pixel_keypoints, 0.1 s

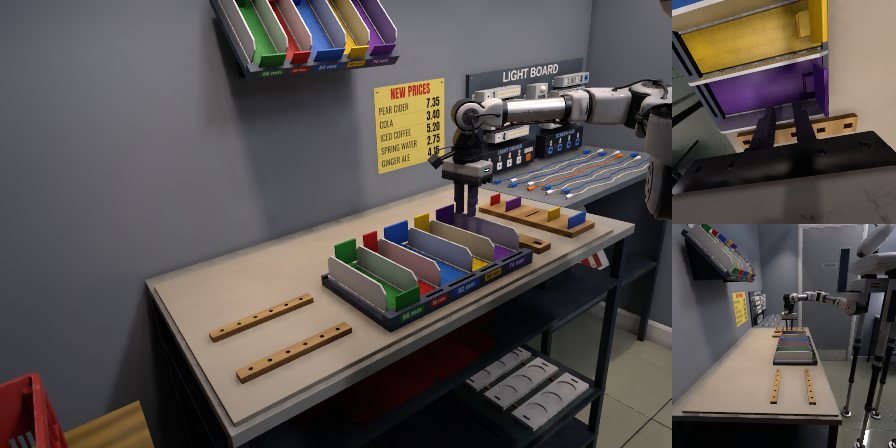R 310 -34 1056, 9 93 36, -56 -25 79, 24. Base. Camera 484, -9 -93 -36

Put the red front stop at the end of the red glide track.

R636398543642470543627465541
